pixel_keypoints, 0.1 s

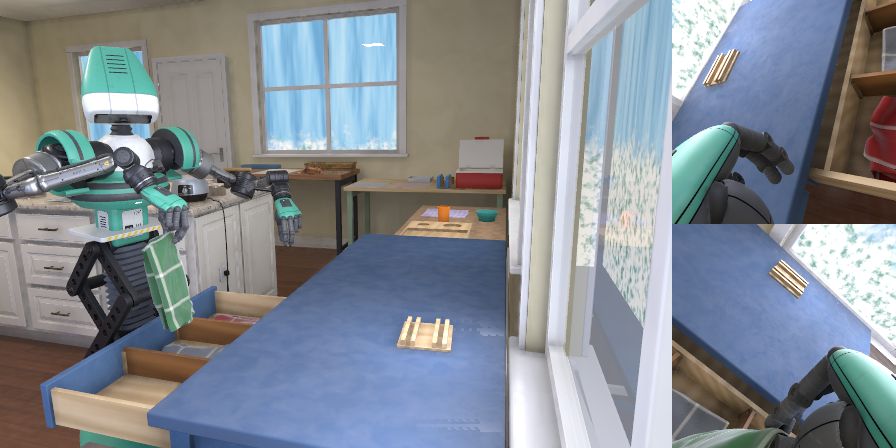R -396 34 1236, 2 98 22, 97 3 -23, 0, tips 12 32 125, 21 46 124, 8 47 125, -10 43 56, -22 42 51. L -169 52 1650, 2 98 21, -40 -18 90, 48, tips 15 -15 124, 24 -78 125, 7 -78 126, -10 -40 66, -21 -39 59. Base. Camera 1329, -3 -98 -20

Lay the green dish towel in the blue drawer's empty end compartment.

R336447501337518501344518501t505525491i499491496m497490494r500500500l500500500 L447469501446519498451524504t500500500i500500500m500499500r500500499l501500500 B497455481
